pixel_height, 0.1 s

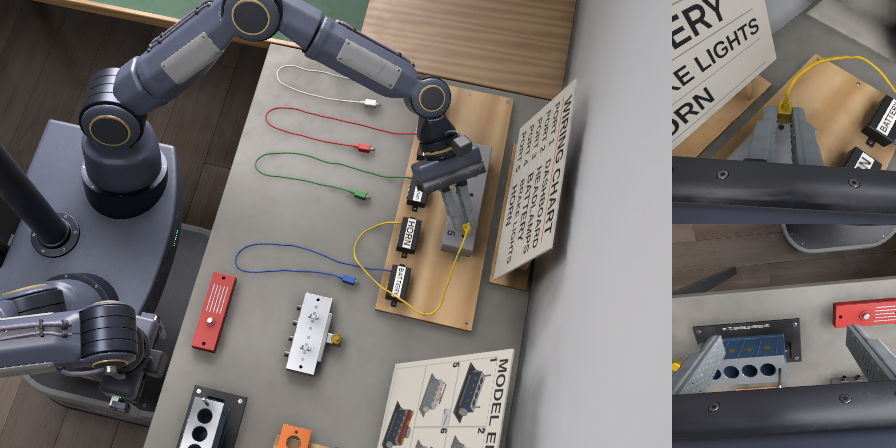R -281 1248 258, 0 100 0, 23 0 97, 110. L 221 1335 536, 31 57 -76, -93 1 -37, 12. Base. Camera 1420, 0 93 37, 100 0 0

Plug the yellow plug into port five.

R145371172 L462222073500500500488 B500500500
